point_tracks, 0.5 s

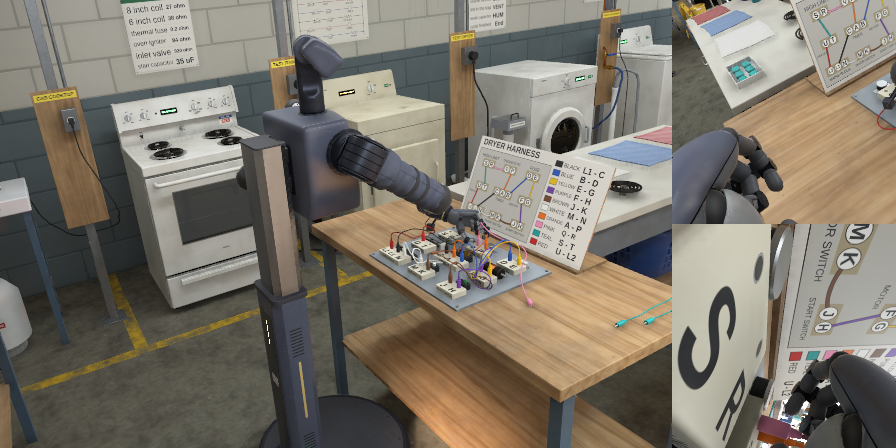R 477 56 1929, 34 72 -61, 94 -24 25, 13, tips 17 27 107, 17 67 108, 7 43 74, -10 40 66, -21 40 59. L -14 -257 2188, 19 98 5, -94 20 -27, 14, tips 17 -27 106, 17 -67 108, 7 -44 74, -10 -40 67, -21 -39 59. Base. Camera 865, -8 -92 -38
0: (462.0, 214.2, 2.002)
1: (474.8, 241.1, 1.925)
2: (483.6, 238.6, 1.933)
3: (0.017, 0.027, 0.107)
4: (0.017, 0.067, 0.108)
5: (0.007, 0.043, 0.074)
6: (-0.010, 0.040, 0.066)
7: (-0.021, 0.040, 0.059)
10: (325.0, 122.9, 2.182)
11: (326.9, 155.3, 2.184)
12: (335.5, 153.8, 2.193)
13: (0.017, -0.027, 0.106)
14: (0.017, -0.067, 0.108)
15: (0.007, -0.044, 0.074)
16: (-0.010, -0.040, 0.067)
17: (-0.021, -0.039, 0.059)
base: (0.000, 0.000, 0.000)

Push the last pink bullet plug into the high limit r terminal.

0: (459.2, 200.1, 1.982)
1: (472.0, 227.8, 1.910)
2: (480.8, 225.4, 1.919)
3: (0.017, 0.027, 0.106)
5: (0.007, 0.044, 0.074)
10: (325.0, 122.9, 2.182)
11: (327.0, 155.3, 2.184)
12: (335.5, 153.8, 2.193)
17: (-0.021, -0.039, 0.060)
